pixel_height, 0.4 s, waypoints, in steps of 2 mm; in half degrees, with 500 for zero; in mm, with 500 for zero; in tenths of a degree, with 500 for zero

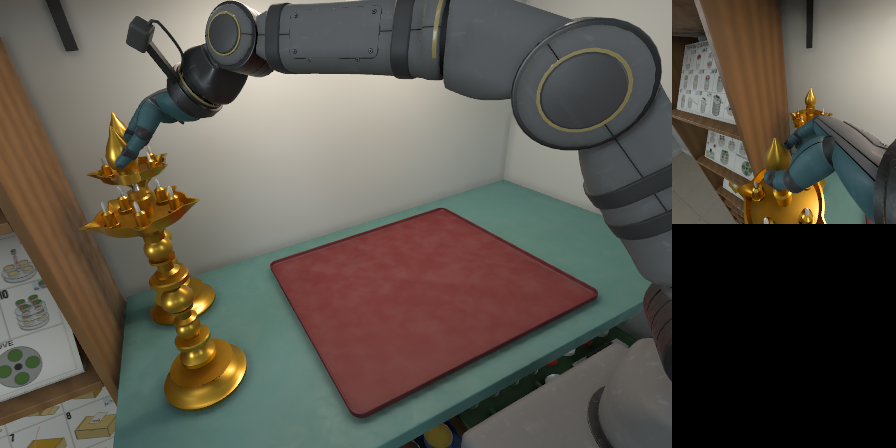R -281 114 447, -66 65 -39, -51 0 86, 18, tips 12 18 104, 13 59 105, 6 38 53. Base. Camera 1378, -5 47 88, 100 10 0

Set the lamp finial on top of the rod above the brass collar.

R125161628500500500485t502513498i502488497m500500500 B500500500
